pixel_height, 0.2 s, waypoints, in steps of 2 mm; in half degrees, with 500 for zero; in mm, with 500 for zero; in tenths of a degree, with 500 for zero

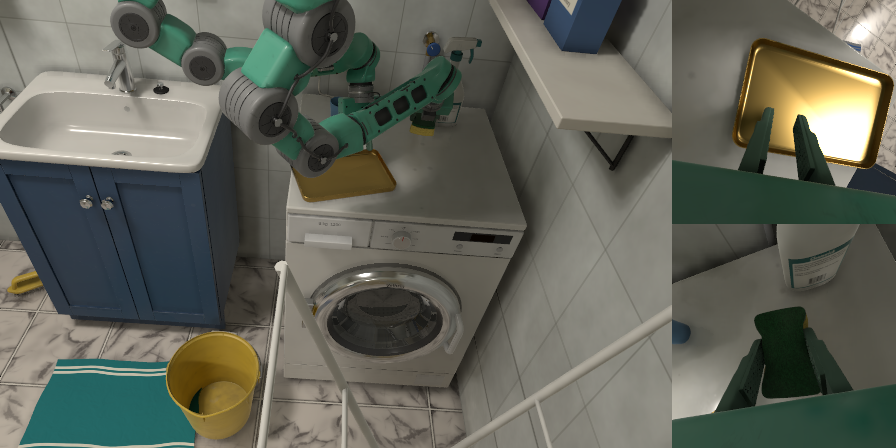R 303 729 1202, 8 80 59, 100 -2 -10, 49. L 132 759 1066, 12 90 -42, -96 0 -28, 26. Base. Camera 1667, 6 69 72, 100 -8 0

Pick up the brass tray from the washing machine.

R434125468499490492498 L379153455500499500500 B500500500
